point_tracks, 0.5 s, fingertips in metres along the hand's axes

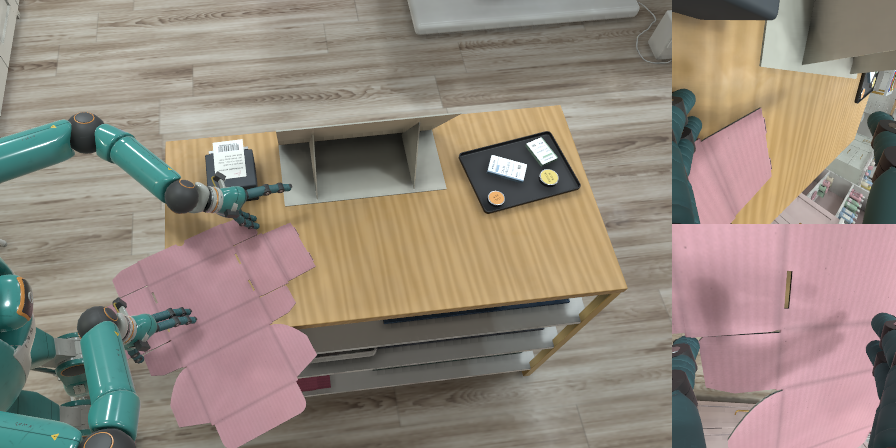R -383 252 1390, 28 26 92, 76 -65 -4, 126, tips 0 -76 145, 12 74 147, -12 74 147. L -163 -45 1508, 73 6 69, 60 -55 -59, 126, tips 0 75 145, 12 -74 146, -12 -74 147. Base. Camera 2203, 1 -47 -88
0: (131.8, 330.6, 1.279)
1: (138.6, 357.2, 1.393)
2: (187.5, 315.0, 1.387)
3 thumb: (0.000, -0.076, 0.145)
4 index: (0.012, 0.074, 0.147)
5 middle: (-0.012, 0.074, 0.147)
10: (225.6, 200.3, 1.426)
11: (284.2, 186.9, 1.465)
12: (251.9, 221.0, 1.551)
13 thumb: (0.000, 0.075, 0.145)
14 index: (0.012, -0.074, 0.146)
15 middle: (-0.012, -0.074, 0.147)
base: (0.000, 0.000, 0.000)

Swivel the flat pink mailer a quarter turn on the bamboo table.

0: (131.8, 330.5, 1.279)
1: (138.6, 357.0, 1.394)
2: (187.5, 314.9, 1.387)
3 thumb: (0.000, -0.074, 0.146)
10: (225.1, 200.9, 1.428)
11: (283.7, 187.6, 1.468)
12: (251.3, 221.4, 1.553)
14 index: (0.012, -0.074, 0.147)
15 middle: (-0.012, -0.082, 0.143)
base: (-0.013, 0.001, 0.000)
